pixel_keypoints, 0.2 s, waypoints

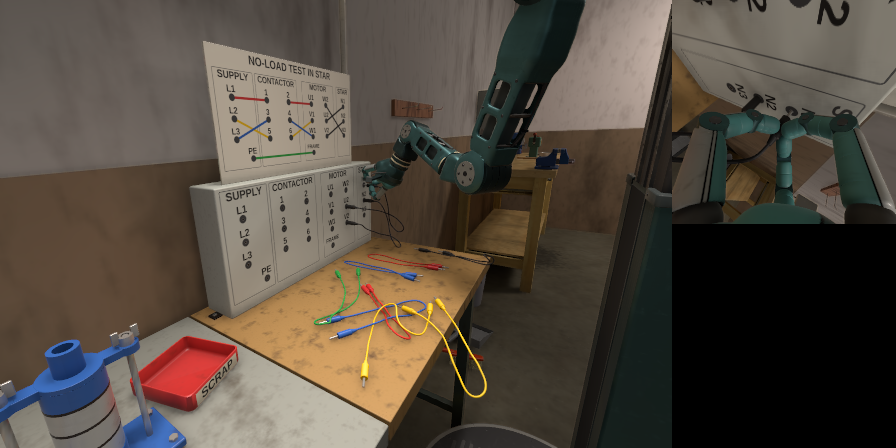R 115 -132 1058, -44 22 87, 5 -96 27, 6, tips 0 -14 136, 5 3 133, -12 7 136. Base. Camera 381, -4 -96 -27

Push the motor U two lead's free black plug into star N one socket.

R557425504533444501533437498t500512490i500497500m512488487 B500500500
